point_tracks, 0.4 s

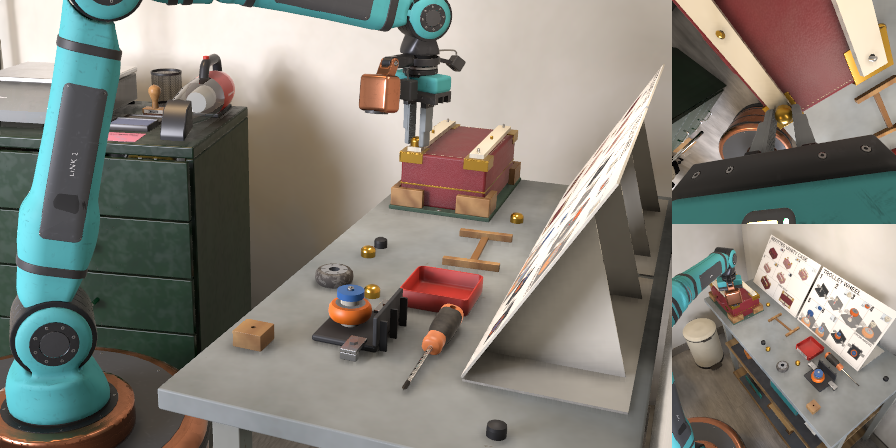R 150 -159 1664, -2 94 33, 72 24 -65, 23. Camera 1329, 1 -94 -33
0: (419.1, 72.5, 1.625)
1: (407.2, 135.2, 1.678)
2: (425.2, 139.4, 1.650)

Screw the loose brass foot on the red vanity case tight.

0: (419.1, 72.2, 1.625)
1: (412.1, 135.9, 1.671)
2: (420.1, 138.0, 1.657)
